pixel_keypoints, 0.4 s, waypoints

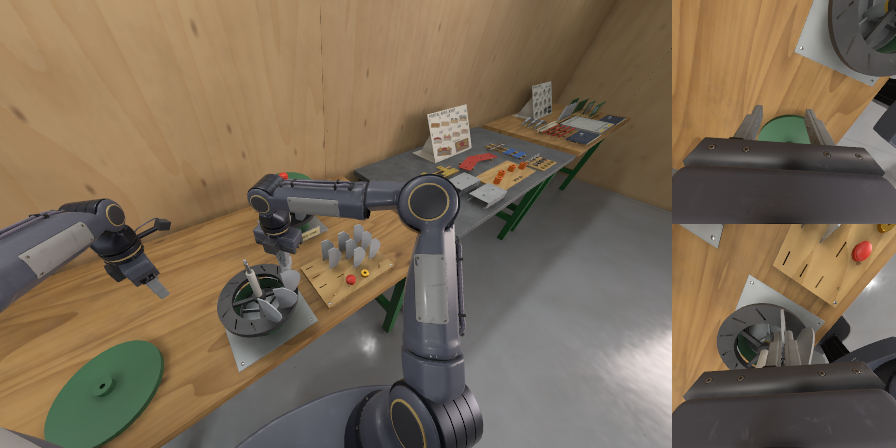R -146 103 626, -1 75 67, 94 23 -24, 2. L -455 156 570, 1 75 66, 78 41 -48, 60. Base. Camera 672, 0 -75 -66

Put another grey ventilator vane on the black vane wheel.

R441511510446555507451557510 L292544500328603500316578500 B500500499
